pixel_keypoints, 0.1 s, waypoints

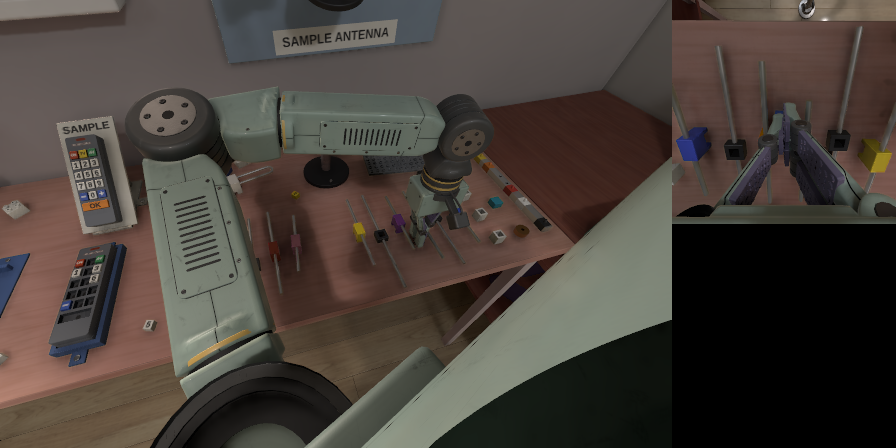R 173 21 585, 0 63 78, -96 21 -17, 0. Base. Camera 495, 0 -63 -78

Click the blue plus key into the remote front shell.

R601462484590521487579525485 B499500500
